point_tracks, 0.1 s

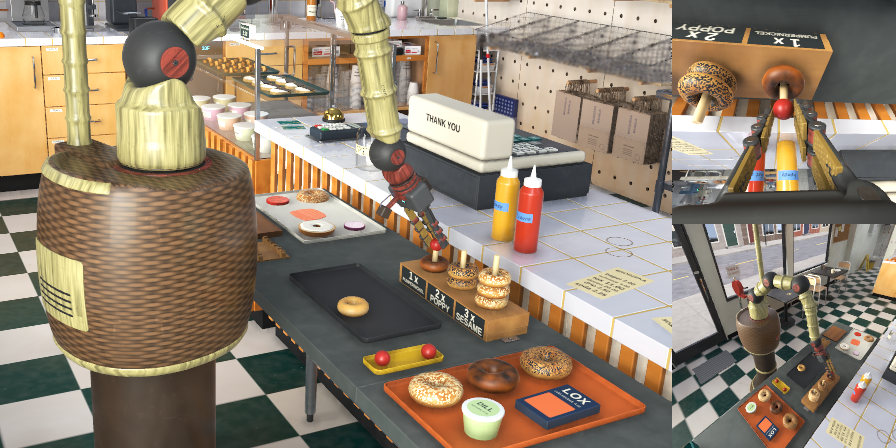R 239 33 2094, 45 68 57, -56 -29 78, 30. Base. Camera 1674, 4 -94 -33
0: (415.2, 201.6, 2.025)
1: (442.1, 240.0, 2.074)
2: (428.5, 233.7, 2.113)
base: (0.000, 0.000, 0.000)

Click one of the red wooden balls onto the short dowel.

0: (415.0, 202.9, 2.026)
1: (443.6, 242.2, 2.070)
2: (426.4, 234.2, 2.120)
